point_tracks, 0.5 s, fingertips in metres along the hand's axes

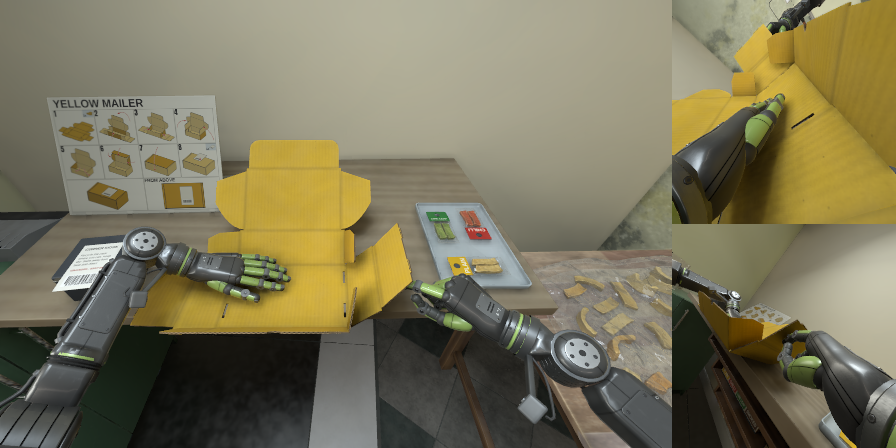R 148 148 518, -62 20 76, -51 -83 -20, 0, tips 33 78 94, 29 108 122, 5 40 64, -9 37 59, -22 38 54. L -198 164 628, 31 70 64, -95 26 18, 29, tips 56 -104 74, 27 -143 98, 4 -152 103, -17 -144 98, -40 -123 85. Base. Head -3 41. Camera 1354, 0 -76 -66
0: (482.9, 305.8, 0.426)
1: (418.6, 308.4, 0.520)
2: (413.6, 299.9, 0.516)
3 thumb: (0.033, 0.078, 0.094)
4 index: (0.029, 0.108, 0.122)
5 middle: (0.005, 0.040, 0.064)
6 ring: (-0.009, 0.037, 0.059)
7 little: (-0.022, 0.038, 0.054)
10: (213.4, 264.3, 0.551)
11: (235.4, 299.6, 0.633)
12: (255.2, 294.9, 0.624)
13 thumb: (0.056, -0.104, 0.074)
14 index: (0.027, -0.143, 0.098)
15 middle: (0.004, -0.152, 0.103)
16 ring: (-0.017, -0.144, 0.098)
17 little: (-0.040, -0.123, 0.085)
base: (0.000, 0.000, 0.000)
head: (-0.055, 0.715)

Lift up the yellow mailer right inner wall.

0: (442.4, 256.3, 0.423)
1: (390.2, 284.5, 0.508)
2: (382.5, 277.1, 0.505)
4 index: (0.029, 0.111, 0.121)
5 middle: (0.005, 0.041, 0.064)
7 little: (-0.021, 0.038, 0.054)
10: (216.6, 266.9, 0.556)
11: (238.1, 301.8, 0.636)
12: (252.3, 299.0, 0.631)
14 index: (0.027, -0.143, 0.097)
15 middle: (0.007, -0.138, 0.116)
16 ring: (-0.017, -0.145, 0.098)
17 little: (-0.041, -0.122, 0.085)
head: (-0.053, 0.712)
